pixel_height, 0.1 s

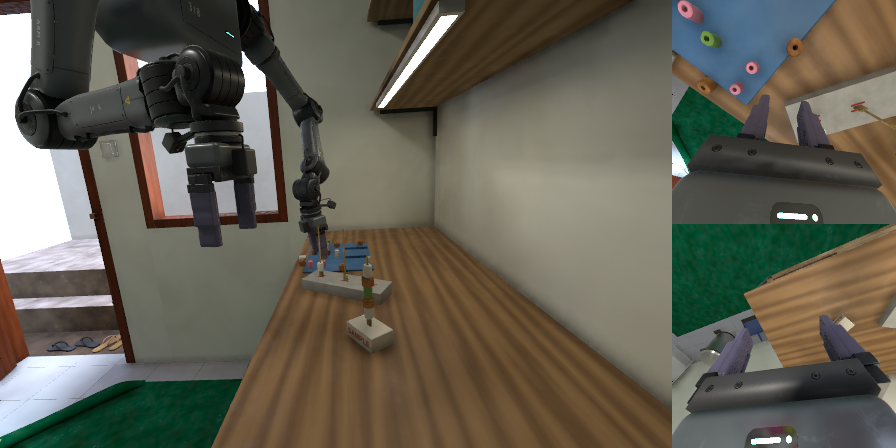R -163 96 447, 0 100 0, 20 0 98, 94. L -70 299 975, 14 99 8, 51 0 -86, 40. Base. Camera 394, -1 21 98, 100 6 0

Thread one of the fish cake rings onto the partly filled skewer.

R230228298500500500500 L331252079506503488500 B500500500
